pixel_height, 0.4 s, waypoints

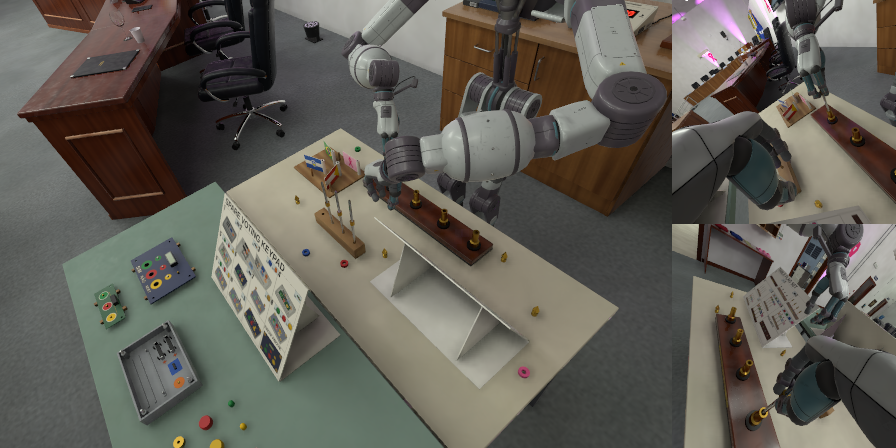R 70 823 1067, -1 100 -4, -14 -4 -99, 2, tips 21 45 153, 34 66 154, 9 70 154. L 28 767 788, 0 100 1, 55 1 -83, 33, tips 22 -31 154, 33 -84 154, 9 -84 155. Base. Camera 1017, -10 73 68, 99 14 0

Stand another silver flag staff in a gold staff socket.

R391152192500500500498t500510497i500497499m500493497 L362189278499448501501t500500500i500500500m500500499 B500500500
